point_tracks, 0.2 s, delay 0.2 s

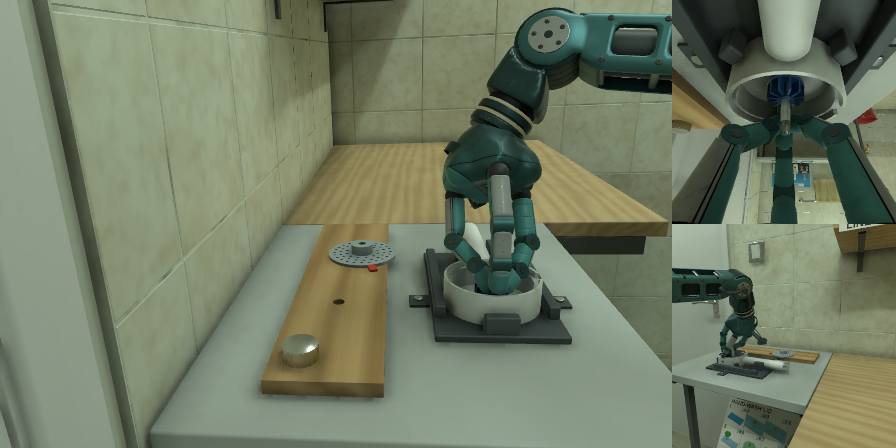R 154 52 496, -4 95 -31, 81 -16 -57, 0, tips 0 -6 153, 7 4 152, -7 4 154. Base. Camera 1064, -4 -95 -31
0: (488.4, 163.4, 0.534)
1: (485.2, 278.0, 0.502)
2: (505.7, 276.0, 0.491)
3: (0.000, -0.006, 0.153)
4: (0.007, 0.004, 0.152)
5: (-0.007, 0.004, 0.154)
base: (0.000, 0.000, 0.000)

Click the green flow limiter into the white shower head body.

0: (488.7, 177.9, 0.539)
1: (461.8, 294.8, 0.522)
2: (534.0, 288.5, 0.481)
3: (0.000, 0.027, 0.127)
4: (-0.031, -0.018, 0.113)
5: (0.034, -0.019, 0.110)
